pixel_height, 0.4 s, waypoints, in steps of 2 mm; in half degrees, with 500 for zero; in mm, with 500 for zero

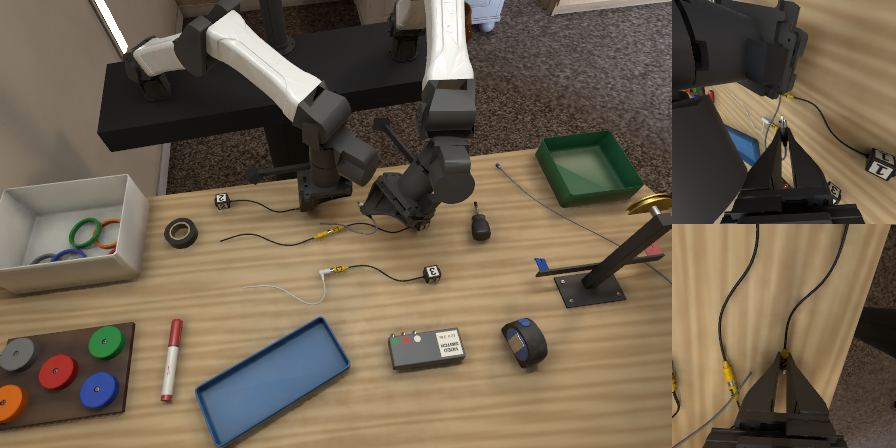R -93 720 482, -7 100 -2, -17 1 99, 10. L 36 647 425, -53 80 -28, 66 60 45, 10. Camera 1532, -3 85 52, 100 3 0

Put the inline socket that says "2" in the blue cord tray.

R296197421510512498495 L362209442500500500495
